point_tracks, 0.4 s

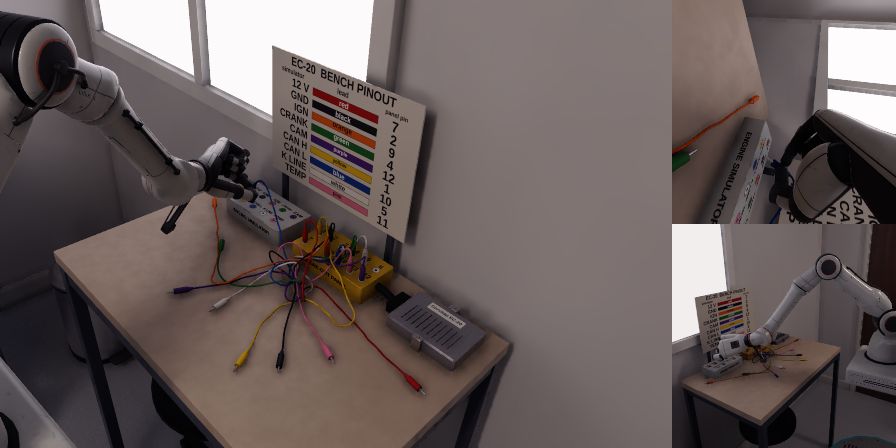R -192 -85 1305, 72 24 65, -42 -60 68, 0, tips 28 53 155, 26 80 156, 9 65 88, -15 62 78, -32 60 71. Base. Camera 778, 6 -82 -57
0: (208.9, 171.5, 1.227)
1: (254.7, 189.2, 1.298)
2: (252.0, 184.4, 1.312)
3: (0.028, 0.053, 0.155)
4: (0.026, 0.080, 0.156)
5: (0.009, 0.065, 0.088)
6: (-0.015, 0.062, 0.078)
7: (-0.032, 0.060, 0.071)
base: (0.000, 0.000, 0.000)

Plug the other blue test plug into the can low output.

0: (208.4, 165.5, 1.218)
1: (254.4, 184.2, 1.289)
2: (251.8, 179.3, 1.303)
3: (0.028, 0.065, 0.149)
4: (0.028, 0.070, 0.151)
5: (0.009, 0.065, 0.089)
6: (-0.014, 0.061, 0.079)
7: (-0.031, 0.060, 0.072)
